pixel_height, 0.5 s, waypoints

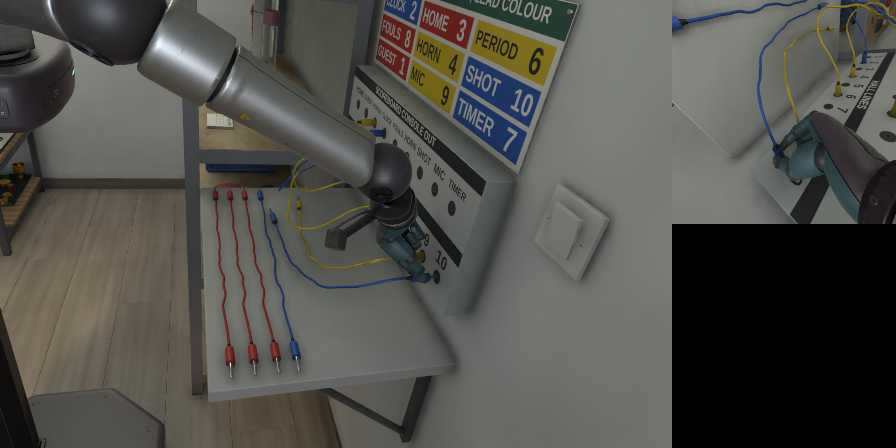R 198 454 638, 68 72 -13, -25 40 88, 1, tips 17 36 124, 16 60 125, 7 45 62, -10 43 55, -22 42 51. Base. Camera 607, 7 51 86, 99 -13 0

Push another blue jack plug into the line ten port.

R420273152500500500499t502532484i506468484m500500500r500500500l501500500
